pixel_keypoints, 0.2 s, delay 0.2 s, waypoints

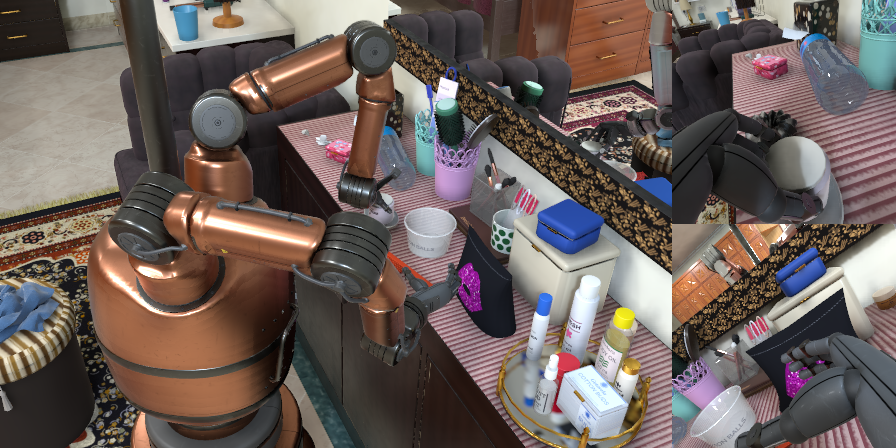R 182 91 1370, -5 -50 86, 100 -5 4, 77, tips 13 -5 104, 17 84 105, 3 84 105, -10 84 102. L 109 -51 1695, 57 44 69, 49 49 -72, 36, tips 12 -6 105, 13 -73 105, 5 -38 52, -8 -36 47. Camera 979, -1 -82 -57

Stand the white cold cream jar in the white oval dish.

R602623500566569500617566500t500500500i500500500m500501500r500501500 L516433500551477499536459503t500508500i500492500m500500502r500500502
